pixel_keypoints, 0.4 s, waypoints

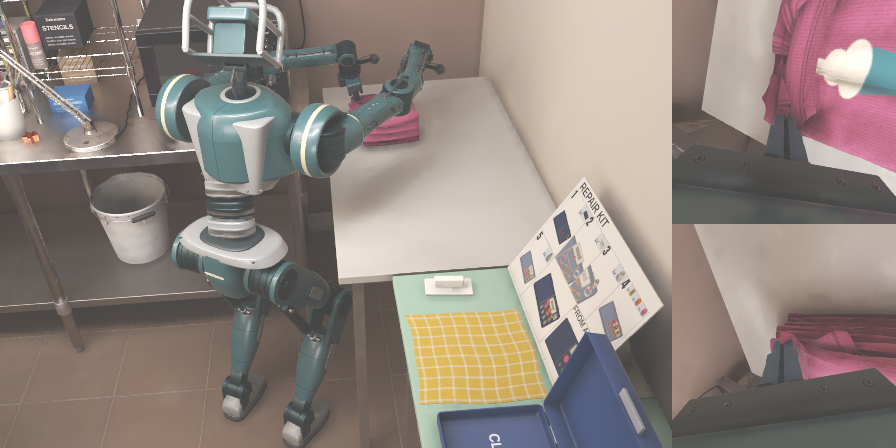R 234 -448 2333, -11 37 92, 18 92 -35, 3. L 67 -424 2314, 17 47 87, 17 85 -49, 4. Base. Camera 1973, -5 -79 -61

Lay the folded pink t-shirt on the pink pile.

R576267500568289501570304499 L514272501520313499517300502 B500500500
